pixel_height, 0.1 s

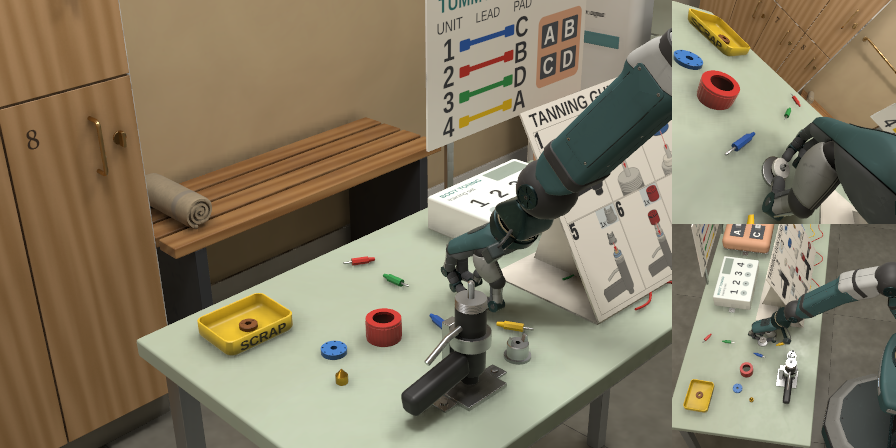R 156 694 1146, 0 100 0, -60 0 80, 15, tips 17 22 106, 18 61 108, 6 44 74. Camera 704, -2 44 90, 100 5 0

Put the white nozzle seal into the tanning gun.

R471302010500500500499t500502500i500499499m500500499
